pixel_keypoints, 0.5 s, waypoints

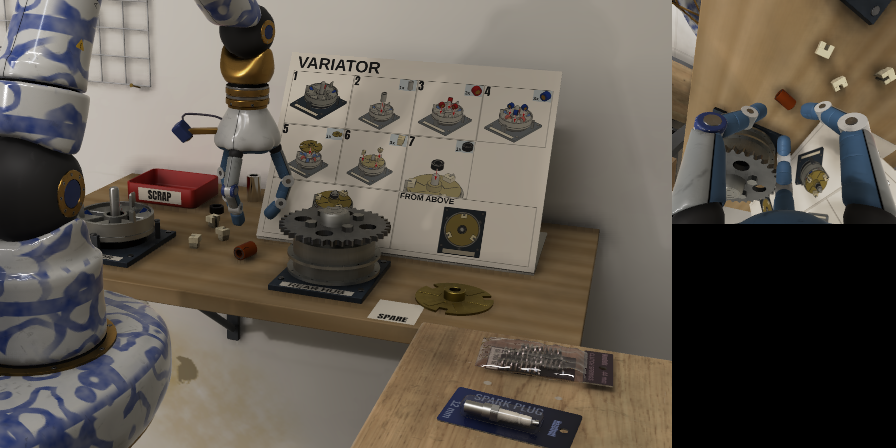R -125 -21 1304, -3 95 31, 33 -28 90, 45, tips 0 -31 147, 26 15 147, -26 15 147. Base. Camera 473, 3 -95 -32

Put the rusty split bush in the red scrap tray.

R409386508395517510425499507t500500500i500500500m500500500 B500500500
